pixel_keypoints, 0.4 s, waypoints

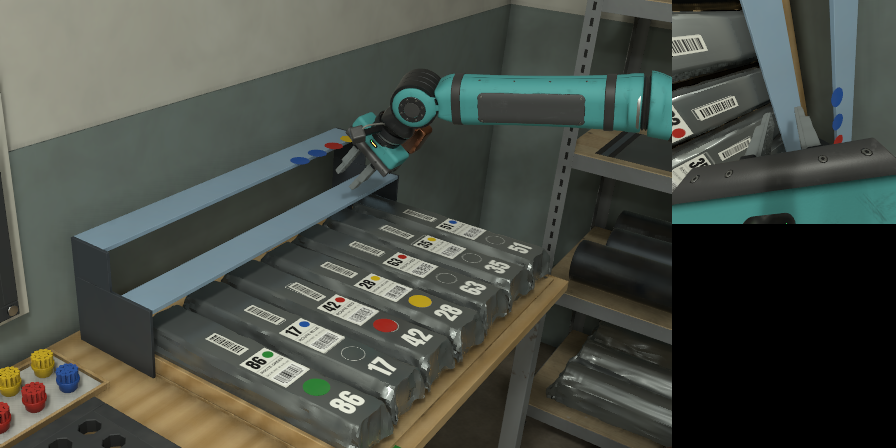R 26 -93 1541, -53 56 64, -63 -76 15, 30. Camera 782, 5 -90 -43

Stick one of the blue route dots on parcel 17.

R509363556476416557464383551
